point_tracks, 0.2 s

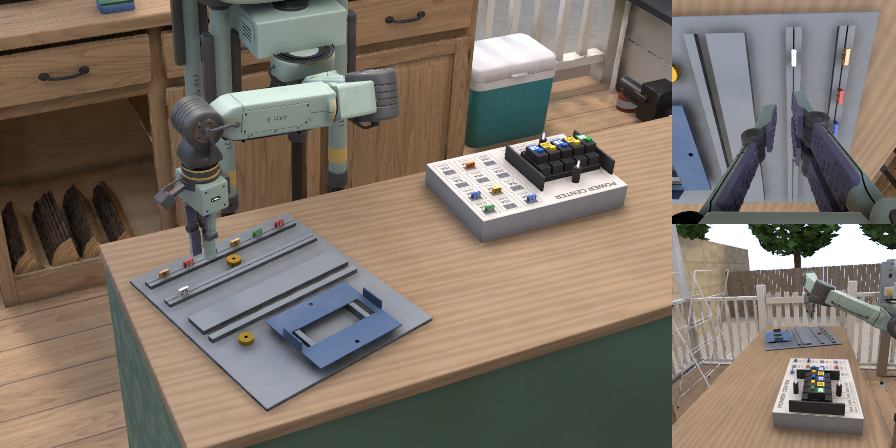R -226 39 1774, -1 82 57, -62 -45 64, 14. Base. Camera 2005, 2 -83 -56
0: (201.0, 187.1, 1.706)
1: (210.4, 250.1, 1.763)
2: (199.9, 241.0, 1.785)
base: (0.000, 0.000, 0.000)

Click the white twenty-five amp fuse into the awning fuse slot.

0: (180.8, 202.9, 1.707)
1: (190.3, 265.3, 1.764)
2: (179.8, 256.1, 1.786)
